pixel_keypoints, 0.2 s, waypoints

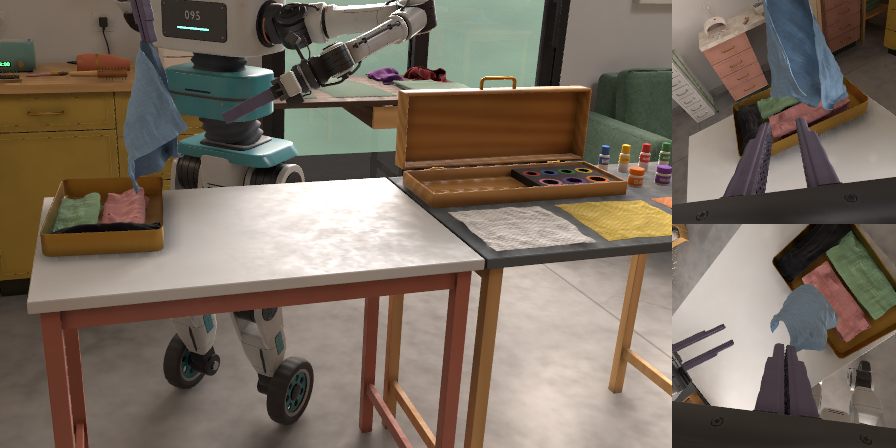R -405 -404 1670, 20 97 16, -80 7 59, 2. L -227 -233 1666, -89 44 11, 3 -19 98, 30. Base. Camera 618, 3 -94 -35

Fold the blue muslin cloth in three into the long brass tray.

R301141502316219502311221500 L441306502393339498390344502 B500500500
